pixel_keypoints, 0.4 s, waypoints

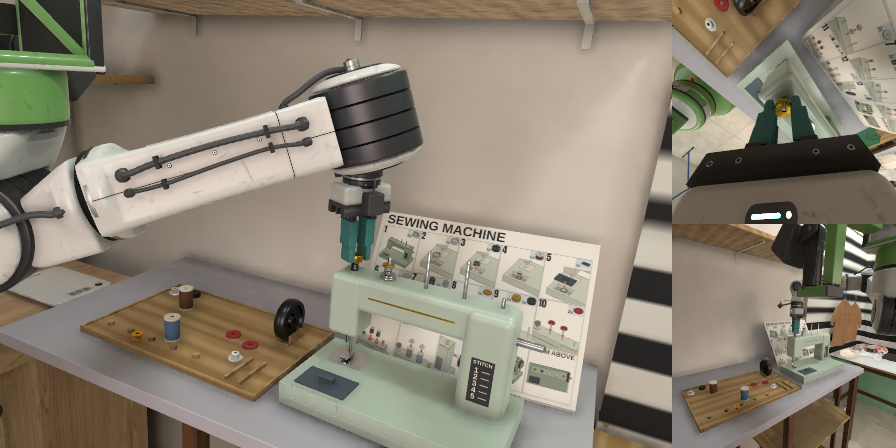R 34 50 922, -6 96 27, 83 -10 54, 22. Base. Camera 540, 6 -96 -27

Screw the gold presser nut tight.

R524439499507544495531537503 B500500500
